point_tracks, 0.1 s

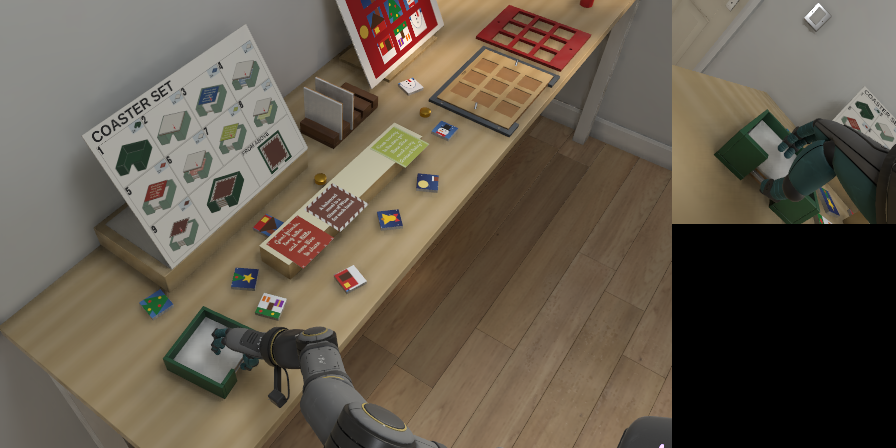R -185 236 1192, -35 47 81, -82 -57 -2, 41, tips 13 12 104, 18 65 105, 4 65 105. Base. Camera 1094, 0 -65 -76
0: (246.8, 333.2, 1.094)
1: (244.8, 365.4, 1.192)
2: (216.5, 346.1, 1.191)
3: (0.013, 0.012, 0.104)
4: (0.018, 0.065, 0.105)
5: (0.004, 0.065, 0.105)
base: (0.000, 0.000, 0.000)

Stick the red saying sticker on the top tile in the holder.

0: (260.0, 331.9, 1.068)
1: (250.9, 361.4, 1.168)
2: (223.1, 340.8, 1.161)
3: (0.013, 0.013, 0.104)
